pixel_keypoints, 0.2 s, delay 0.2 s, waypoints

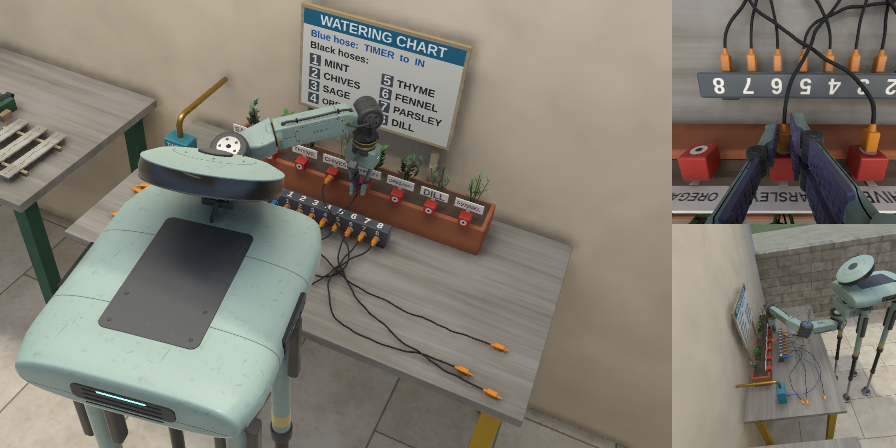R 64 -101 1873, -7 73 67, -91 -33 27, 13. Base. Camera 1320, 6 -74 -67

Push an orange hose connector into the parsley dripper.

R526393500529449499514441501 B500500500
